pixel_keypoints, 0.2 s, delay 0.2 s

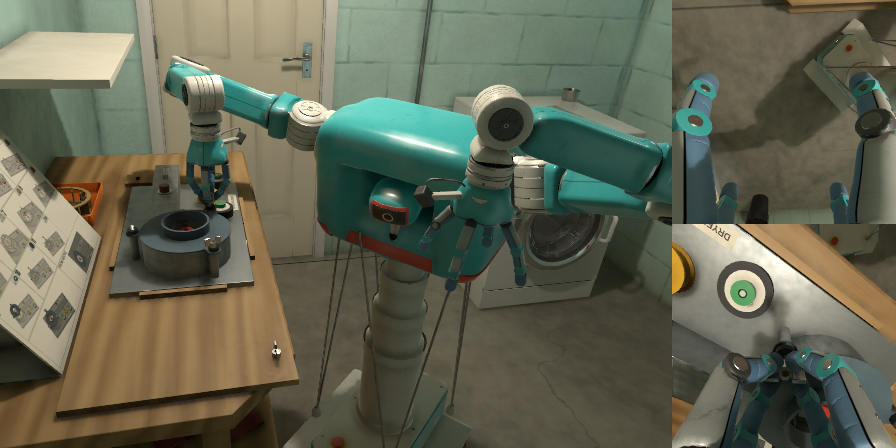R -268 -64 1117, -6 88 47, 5 47 -88, 10, tips 0 -10 123, 11 0 123, 0 13 123, -12 0 123. L 195 53 761, -6 88 47, -83 -30 46, 126, tips 0 73 123, 73 0 123, 0 -73 123, -73 0 123. Base. Camera 603, 6 -88 -47

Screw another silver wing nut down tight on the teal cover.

R370376502375453498374458505t500505497i492500496m500491495r508500496 L648440500 B500500500
